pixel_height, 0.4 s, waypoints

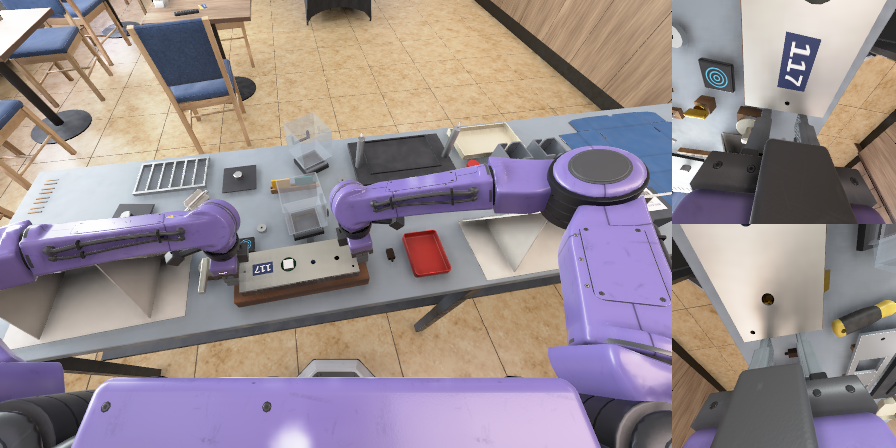R 62 602 304, 15 99 3, -18 0 98, 34. L -250 602 245, -15 99 -4, 19 -1 -98, 34. Base. Head 0 57. Camera 683, 0 84 54, 100 0 0

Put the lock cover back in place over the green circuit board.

R360250080500500500499 L231272080500500500499 B500500500 E500500
